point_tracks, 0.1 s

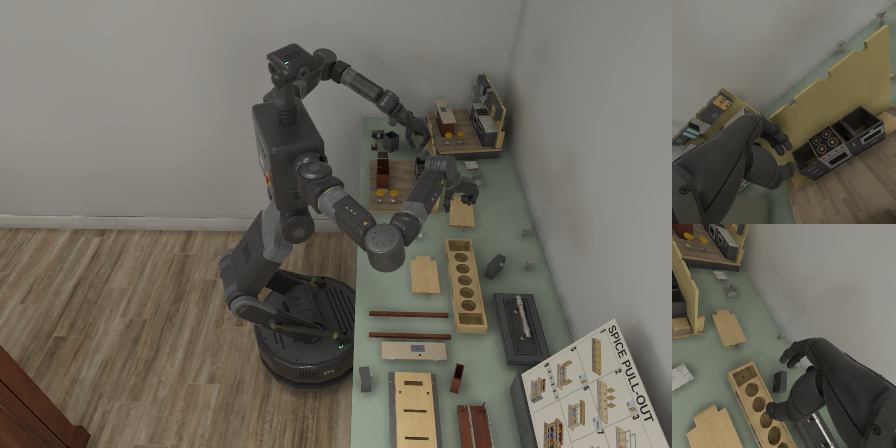R 381 -61 1562, 3 72 69, 88 -35 32, 63, tips 15 8 125, 24 85 125, 6 86 125, -10 40 66, -21 39 59. L 325 -314 1992, 15 72 67, -98 5 17, 17, tips 15 -31 124, 23 -63 125, 6 -63 125, -10 -41 62, -21 -39 57. Base. Camera 2124, -3 -72 -69
0: (462.3, 173.3, 1.479)
1: (446.1, 208.1, 1.549)
2: (467.3, 199.1, 1.576)
3: (0.015, 0.008, 0.125)
4: (0.024, 0.085, 0.125)
5: (0.006, 0.086, 0.125)
6: (-0.010, 0.040, 0.066)
7: (-0.021, 0.039, 0.059)
10: (415.4, 118.1, 1.911)
11: (412.0, 144.5, 1.995)
12: (421.3, 143.8, 1.989)
13: (0.015, -0.031, 0.124)
14: (0.023, -0.063, 0.125)
15: (0.006, -0.063, 0.125)
16: (-0.010, -0.041, 0.062)
17: (-0.021, -0.039, 0.057)
base: (0.000, 0.000, 0.000)

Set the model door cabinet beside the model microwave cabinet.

0: (462.3, 173.5, 1.479)
1: (446.1, 208.3, 1.549)
2: (467.3, 199.3, 1.576)
3: (0.015, 0.007, 0.124)
4: (0.024, 0.086, 0.125)
5: (0.006, 0.085, 0.125)
10: (409.6, 108.1, 1.931)
11: (406.2, 134.5, 2.016)
12: (415.6, 134.6, 2.005)
13: (0.015, -0.030, 0.124)
16: (-0.010, -0.040, 0.064)
17: (-0.021, -0.039, 0.058)
